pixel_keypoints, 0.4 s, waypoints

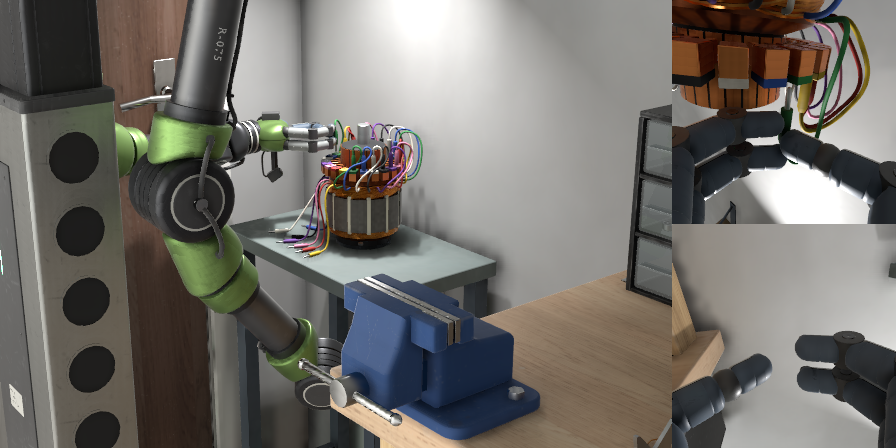R 198 173 1597, 77 -21 60, -64 -24 73, 14, tips 0 -16 130, 12 15 131, -12 15 131. L 1 -162 2010, 100 -2 -3, 2 -30 95, 0, tips 0 6 128, 12 -9 132, -12 -4 130. Base. Camera 672, -1 -95 -32

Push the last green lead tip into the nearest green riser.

R576715500t500500500i500500500m500500500 L435366500502362500501366500t500483486i500517489m500512491 B500500500
